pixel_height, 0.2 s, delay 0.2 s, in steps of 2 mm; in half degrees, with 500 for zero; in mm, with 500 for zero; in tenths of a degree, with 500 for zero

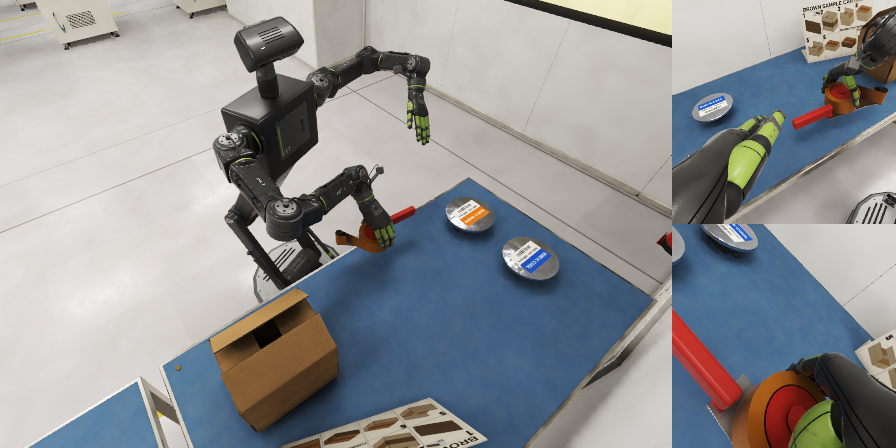R 110 905 764, -6 100 6, 72 8 -69, 96, tips 15 -13 122, 21 107 123, 4 106 125, -13 103 122, -28 101 104. L 221 741 1114, -43 89 -12, -43 -9 90, 29, tips 56 -104 74, 27 -144 97, 4 -153 102, -18 -144 98, -39 -120 89. Base. Camera 1851, -2 75 66, 100 3 0

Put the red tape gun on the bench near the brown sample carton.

R376231473500500500494t500532504i499484504m500491501r501494501l500500500 L402129555500500500499t500500500i500500500m500501500r500500500l499497496 B456500536
